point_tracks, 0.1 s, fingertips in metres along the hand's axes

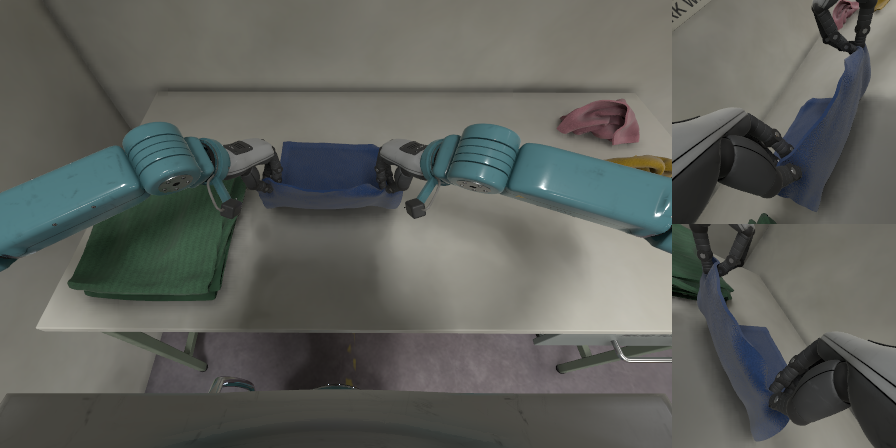R 98 -71 584, -8 43 90, -50 -80 34, 0, tips 15 42 123, 21 54 125, 4 52 123. L -128 -73 585, 8 42 90, -51 79 -32, 0, tips 20 -45 123, 25 -55 125, 4 -49 122. Base. Head 0 57. Camera 1423, 0 -54 -84
0: (405.1, 142.6, 0.476)
1: (390.2, 188.9, 0.581)
2: (384.3, 180.8, 0.588)
3 thumb: (0.015, 0.042, 0.123)
4 index: (0.021, 0.054, 0.125)
5 middle: (0.004, 0.052, 0.123)
10: (245.1, 142.4, 0.477)
11: (263.7, 188.2, 0.582)
12: (269.9, 180.2, 0.588)
13 thumb: (0.020, -0.045, 0.123)
14 index: (0.025, -0.055, 0.125)
15 middle: (0.004, -0.049, 0.122)
base: (0.000, 0.000, 0.000)
head: (0.000, 0.998)

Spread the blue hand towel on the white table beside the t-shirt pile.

0: (400.7, 164.0, 0.492)
1: (388.8, 207.7, 0.594)
2: (382.7, 199.8, 0.602)
3 thumb: (0.019, 0.069, 0.110)
4 index: (0.020, 0.034, 0.115)
5 middle: (0.005, 0.046, 0.120)
10: (249.6, 163.3, 0.493)
11: (264.9, 207.0, 0.595)
12: (271.4, 199.4, 0.602)
13 thumb: (0.019, -0.070, 0.109)
14 index: (0.020, -0.036, 0.116)
15 middle: (0.004, -0.046, 0.120)
